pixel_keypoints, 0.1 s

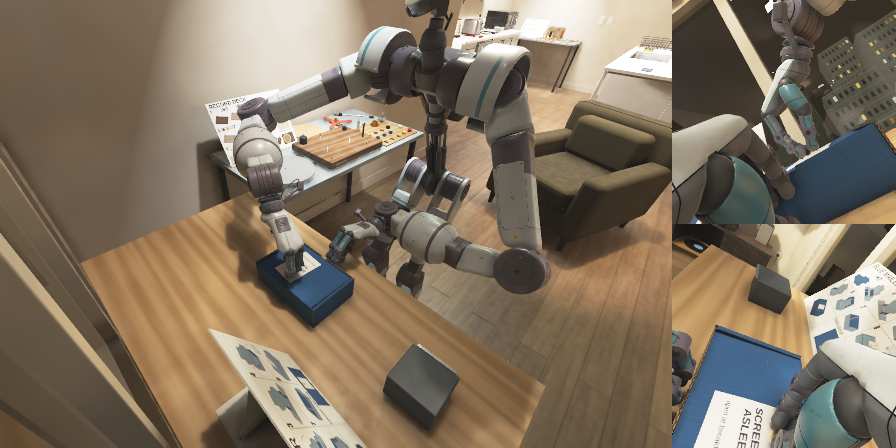R -127 120 904, -4 79 62, 44 57 -70, 3, tips 20 47 153, 30 71 155, 5 71 155. L -5 116 997, -54 84 -5, 36 28 89, 20, tips 22 -37 154, 30 -78 155, 6 -78 154. Base. Camera 751, 4 -79 -62

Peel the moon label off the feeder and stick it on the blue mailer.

R460509519459551521463562515t500499500i500501500m500500500 L518506500500556504494552496t499501500m500500500 B500500500
